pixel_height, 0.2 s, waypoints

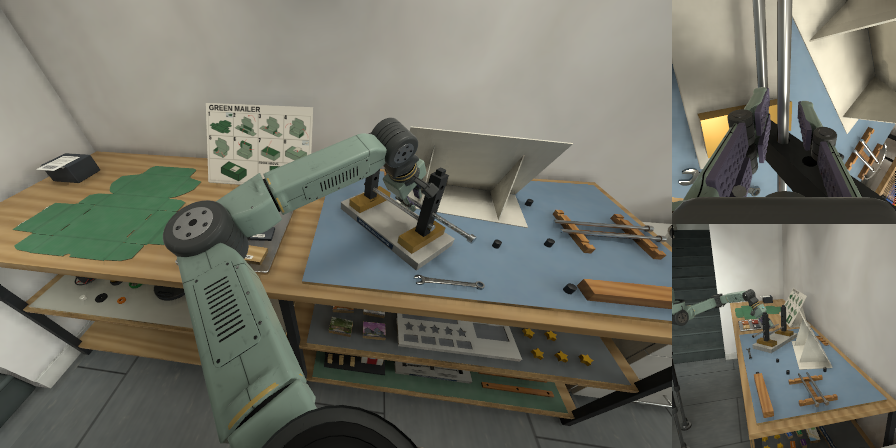R 206 401 564, 40 82 42, 66 -57 48, 26. Base. Camera 560, 0 66 75, 100 0 0

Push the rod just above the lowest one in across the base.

R412199150500500500500 B500500500
